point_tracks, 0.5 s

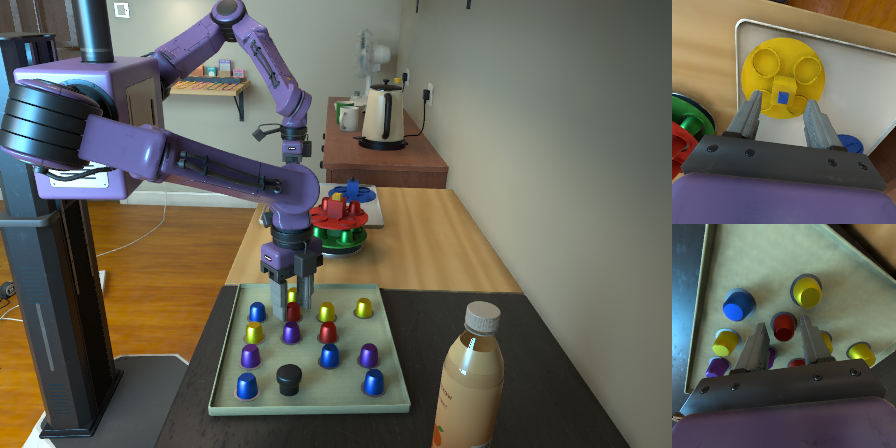R -76 142 852, -3 92 39, 74 -24 63, 42. L -112 -103 1287, -4 92 38, -1 -39 92, 56. Base. Camera 490, 3 -92 -38
0: (291.2, 242.0, 0.806)
1: (276.6, 311.1, 0.833)
2: (305.4, 298.9, 0.872)
10: (292.5, 138.1, 1.241)
11: (293.3, 179.1, 1.322)
12: (291.1, 188.1, 1.252)
base: (0.000, 0.000, 0.000)

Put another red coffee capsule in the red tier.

0: (291.5, 241.9, 0.807)
1: (280.9, 309.4, 0.839)
2: (301.3, 300.8, 0.867)
10: (292.5, 138.1, 1.241)
11: (293.3, 179.1, 1.322)
12: (291.1, 188.1, 1.253)
